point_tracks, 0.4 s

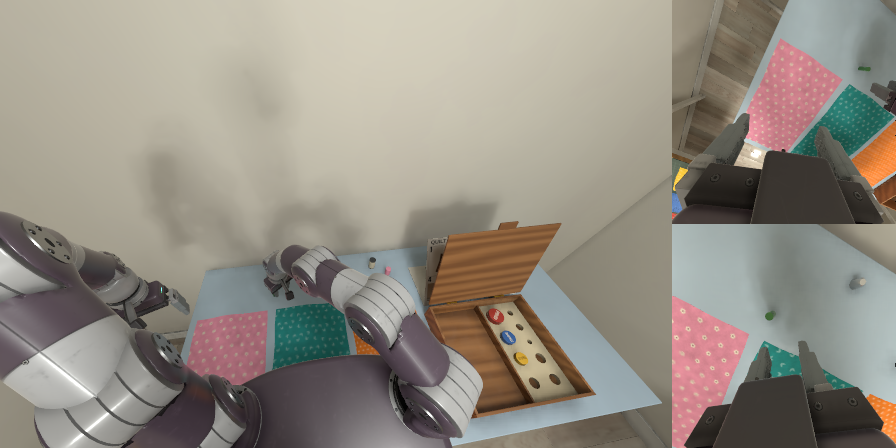R -218 257 888, -12 60 79, 70 -51 50, 41. L -451 244 585, -1 69 73, 89 -33 32, 94. Base. Camera 926, 0 -69 -72
0: (277.4, 275.2, 0.794)
1: (273.6, 293.0, 0.873)
2: (286.2, 283.0, 0.903)
10: (132.5, 295.9, 0.498)
11: (186.4, 306.6, 0.604)
12: (137.0, 327.0, 0.567)
base: (0.000, 0.000, 0.000)

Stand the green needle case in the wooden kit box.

0: (271.7, 273.6, 0.806)
1: (267.9, 290.1, 0.888)
2: (279.6, 280.5, 0.917)
10: (132.5, 295.9, 0.498)
11: (186.4, 306.5, 0.604)
12: (137.0, 327.0, 0.567)
